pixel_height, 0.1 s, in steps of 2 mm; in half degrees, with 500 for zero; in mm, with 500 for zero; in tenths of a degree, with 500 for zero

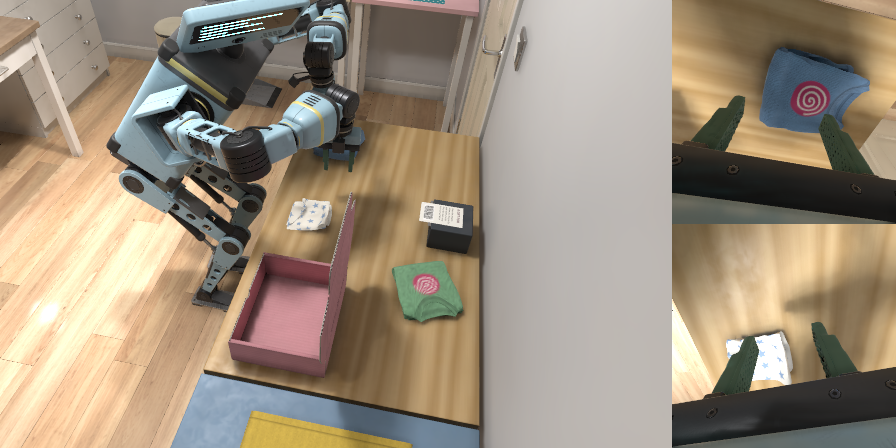R 40 914 1126, 0 100 -1, 100 0 -9, 57. L 3 896 1331, 11 99 -1, 22 -1 98, 79. Base. Camera 1813, 3 71 70, 100 -4 0

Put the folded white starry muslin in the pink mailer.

R335167449500481500500 L326117459499500501500 B500500500
